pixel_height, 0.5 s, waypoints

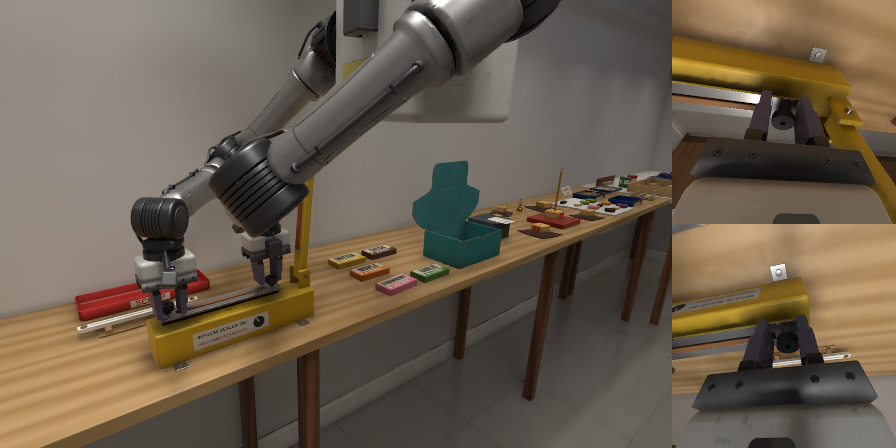R -309 353 663, -1 100 -1, -80 -2 -60, 31. L -152 353 819, 1 100 1, 80 -1 60, 30. Base. Camera 461, 0 27 96, 100 -1 0

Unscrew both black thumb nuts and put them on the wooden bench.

R165305106501500499498 L271276108499500501499
